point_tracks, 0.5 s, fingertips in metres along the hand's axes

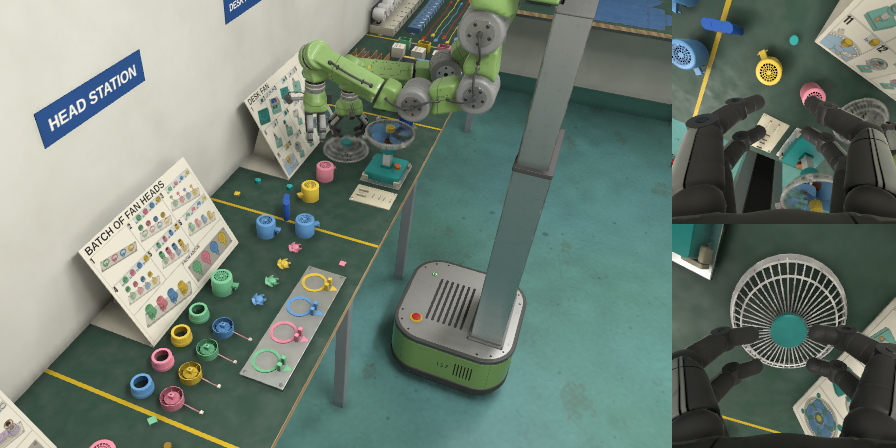R 43 -315 2154, -2 77 64, -99 7 -11, 44, tips 19 -30 131, 18 30 131, -18 30 131, -18 -30 130. L -64 -276 1855, -3 77 64, -12 -64 76, 39, tips 18 28 146, 18 -27 147, -18 -28 146, -18 28 147. Base. Camera 1197, 3 -77 -64
0: (348.1, 103.9, 2.077)
1: (355.9, 133.6, 2.157)
2: (338.2, 134.6, 2.150)
3 thumb: (0.019, -0.030, 0.131)
4 index: (0.018, 0.030, 0.131)
5 middle: (-0.018, 0.030, 0.131)
6 ring: (-0.018, -0.030, 0.130)
10: (314.0, 97.4, 1.778)
11: (313.0, 127.8, 1.878)
12: (314.8, 137.9, 1.833)
13 thumb: (0.018, 0.028, 0.146)
14 index: (0.018, -0.027, 0.147)
15 middle: (-0.018, -0.028, 0.146)
16 ring: (-0.018, 0.028, 0.147)
base: (0.000, 0.000, 0.000)

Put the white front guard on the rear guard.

0: (346.6, 112.0, 2.093)
1: (354.0, 141.4, 2.173)
2: (336.3, 142.1, 2.166)
3 thumb: (0.019, -0.029, 0.131)
6 ring: (-0.018, -0.030, 0.131)
10: (314.0, 97.4, 1.778)
11: (313.0, 127.8, 1.878)
12: (314.8, 138.0, 1.833)
13 thumb: (0.018, 0.027, 0.147)
16 ring: (-0.018, 0.028, 0.146)
